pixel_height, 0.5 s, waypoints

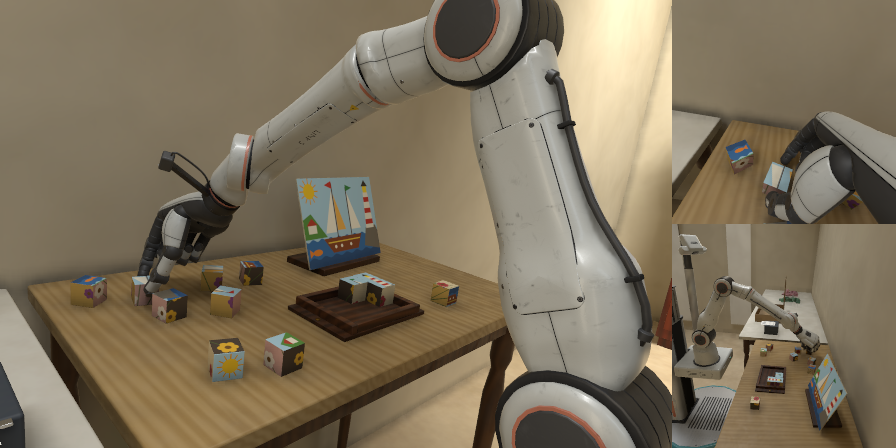R -298 306 779, -35 91 -21, -51 0 86, 30, tips 21 32 176, 22 103 178, 8 61 105, -14 57 94, -30 55 84. Base. Camera 349, 2 21 98, 99 -11 0

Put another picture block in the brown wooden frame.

R147278041500500500486t500510500i500487500m500500501r500500501l501500500
